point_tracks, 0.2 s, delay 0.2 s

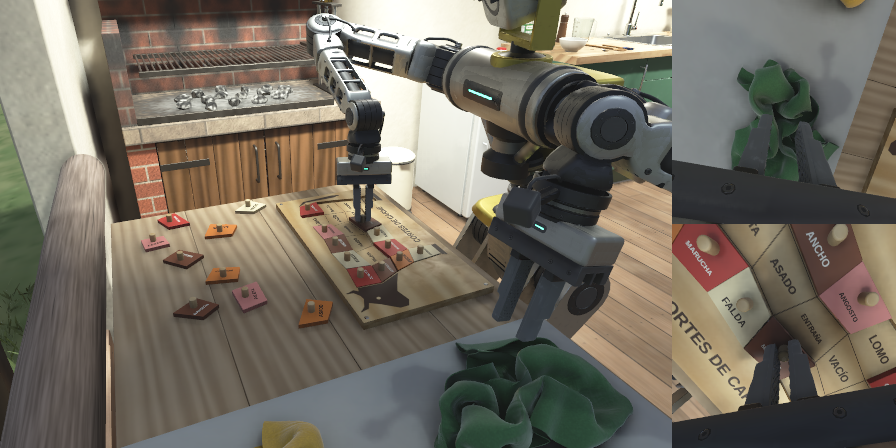R 57 -20 1027, 1 93 36, -100 2 -4, 11. L 189 99 505, -22 91 35, -44 -42 80, 25. Base. Camera 498, 0 -88 -47
0: (362.6, 158.4, 0.984)
1: (368.9, 213.6, 1.027)
2: (354.6, 213.9, 1.026)
10: (559.3, 213.0, 0.463)
11: (500.2, 306.2, 0.523)
12: (531.6, 330.7, 0.487)
base: (0.000, 0.000, 0.000)

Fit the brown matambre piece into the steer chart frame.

0: (363.4, 159.7, 0.985)
1: (369.0, 214.8, 1.029)
2: (356.2, 215.1, 1.027)
